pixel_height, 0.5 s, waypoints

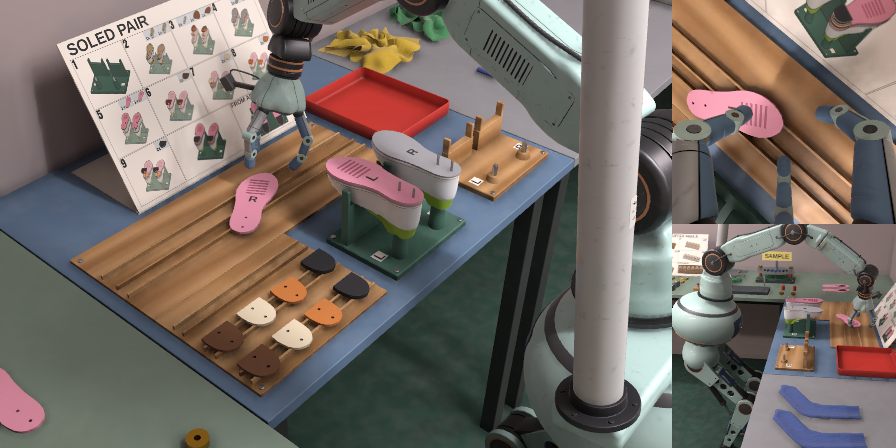R -117 808 1253, -21 95 -25, 51 32 80, 80, tips 0 -48 146, 42 24 146, -42 24 146. Base. Camera 849, 0 61 79, 100 -1 0

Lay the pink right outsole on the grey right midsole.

R259173047529438495501t500500500i501500500m499500500 B500500500
